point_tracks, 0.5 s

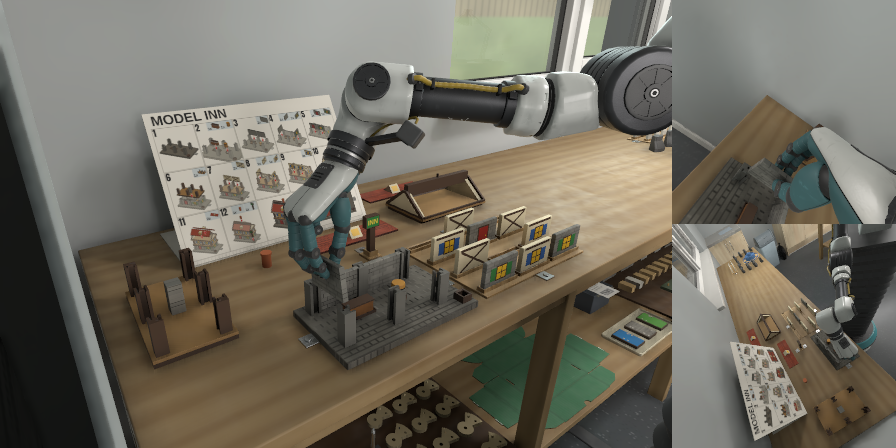R -14 56 606, 10 94 33, -81 27 -52, 4, tips 15 36 124, 24 56 126, 6 55 125, -10 43 56, -22 42 51. Base. Camera 400, -2 -92 -40
0: (315.0, 178.8, 0.566)
1: (332.1, 261.8, 0.613)
2: (317.6, 267.4, 0.600)
3: (0.015, 0.036, 0.124)
4: (0.024, 0.056, 0.126)
5: (0.006, 0.055, 0.125)
6: (-0.010, 0.043, 0.056)
7: (-0.022, 0.042, 0.051)
base: (0.000, 0.000, 0.000)

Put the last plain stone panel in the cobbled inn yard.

0: (319.2, 188.5, 0.562)
1: (330.3, 268.9, 0.616)
2: (318.3, 273.7, 0.606)
3: (0.016, 0.045, 0.122)
4: (0.023, 0.052, 0.124)
5: (0.006, 0.051, 0.123)
7: (-0.021, 0.041, 0.052)
